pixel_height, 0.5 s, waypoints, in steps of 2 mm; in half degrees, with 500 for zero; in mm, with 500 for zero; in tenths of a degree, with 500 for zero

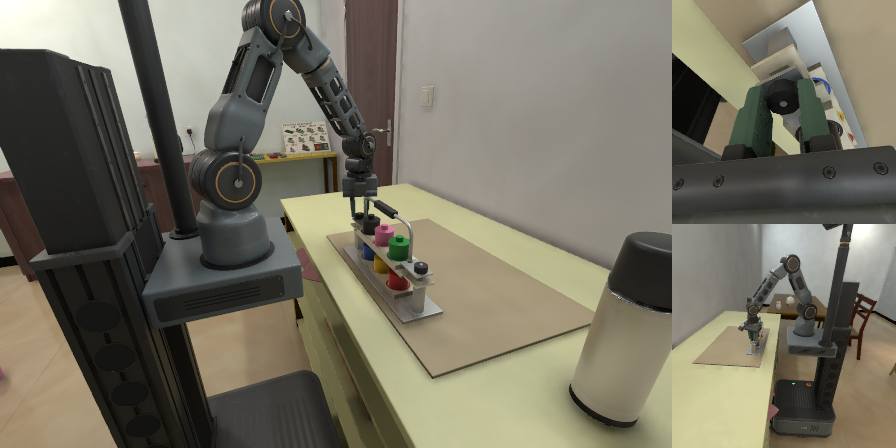R 58 293 820, 0 100 -3, 100 0 -2, 25. Base. Camera 1181, -1 37 93, 100 4 0

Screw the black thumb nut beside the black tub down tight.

R359211444500537500515
